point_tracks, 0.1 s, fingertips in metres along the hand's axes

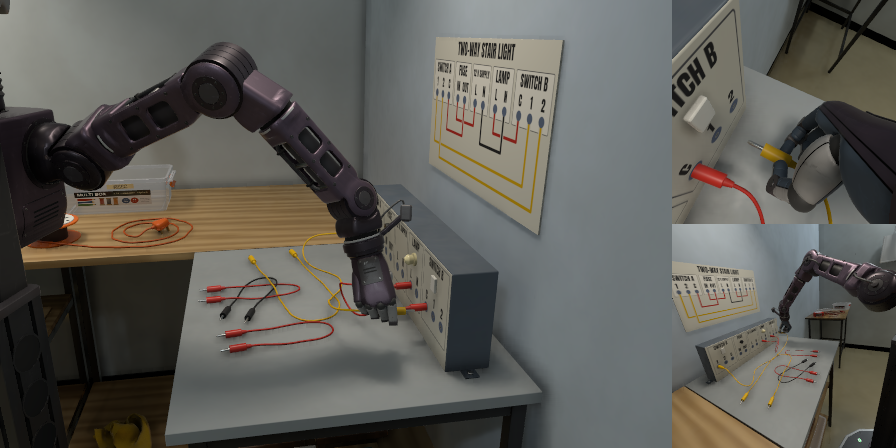R 92 149 911, 28 70 65, 6 66 -74, 2, tips 15 28 90, 15 47 91, 5 38 53, -8 36 47, -18 34 43. Base. Camera 1309, 0 -95 -32
0: (374.5, 266.1, 0.833)
1: (390.5, 309.1, 0.919)
2: (392.4, 319.5, 0.903)
3 thumb: (0.015, 0.028, 0.090)
4 index: (0.015, 0.047, 0.091)
5 middle: (0.005, 0.038, 0.053)
6 ring: (-0.008, 0.036, 0.047)
7 little: (-0.018, 0.034, 0.043)
base: (0.000, 0.000, 0.000)

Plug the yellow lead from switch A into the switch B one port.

0: (383.9, 273.5, 0.835)
1: (397.0, 314.8, 0.924)
2: (399.4, 324.5, 0.909)
3 thumb: (0.017, 0.044, 0.081)
4 index: (0.018, 0.032, 0.082)
